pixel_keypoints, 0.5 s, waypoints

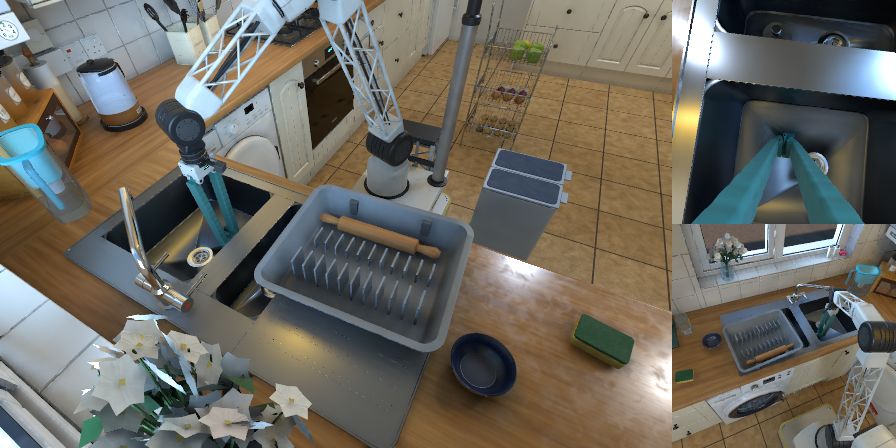R -351 35 1131, 5 68 73, -49 66 -57, 3. Camera 1633, -5 -68 -74

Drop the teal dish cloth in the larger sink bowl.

R381475500398505509386524491
